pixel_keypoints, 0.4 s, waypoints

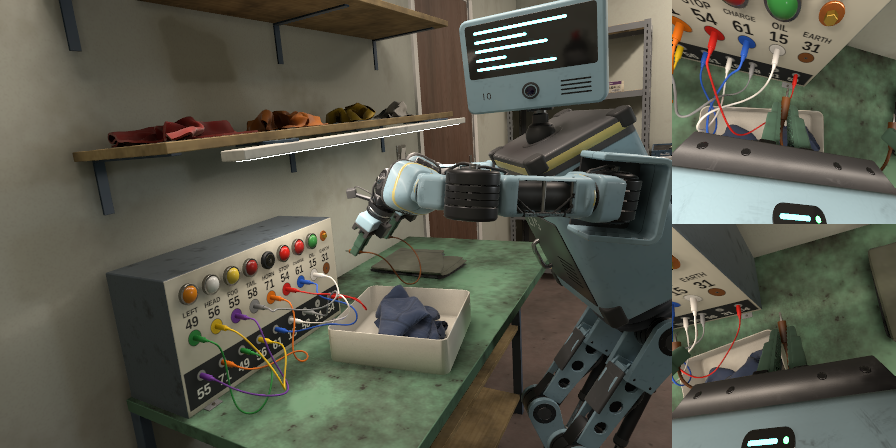R 151 27 1398, -40 78 48, 54 -22 81, 11. L 56 68 1264, -40 77 49, 55 -23 81, 10. Base. Camera 560, -10 -97 -20

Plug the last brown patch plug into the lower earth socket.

R548476528529524531532522524 L521558537505603532501607539 B500500500
